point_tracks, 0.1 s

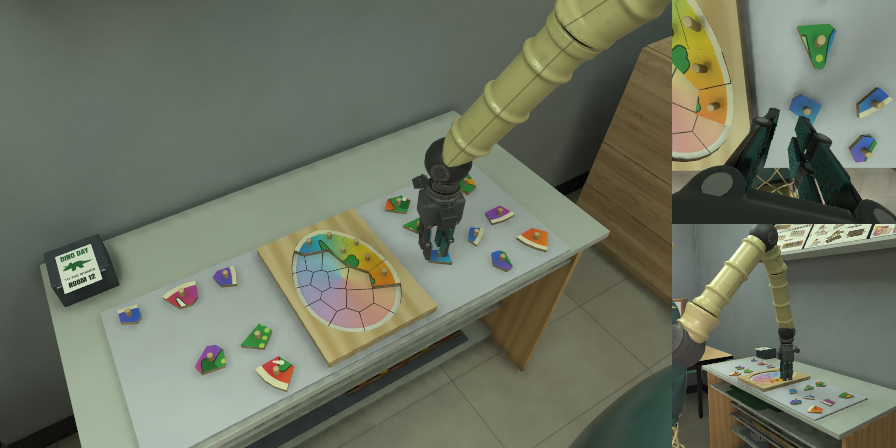R 210 44 1139, 1 70 72, 98 -16 14, 24. Camera 944, -2 -69 -72
0: (439.6, 203.1, 1.052)
1: (422.8, 245.1, 1.136)
2: (442.2, 241.8, 1.142)

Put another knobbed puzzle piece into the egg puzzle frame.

0: (468.2, 196.2, 1.062)
1: (449.5, 237.9, 1.147)
2: (468.9, 235.0, 1.151)
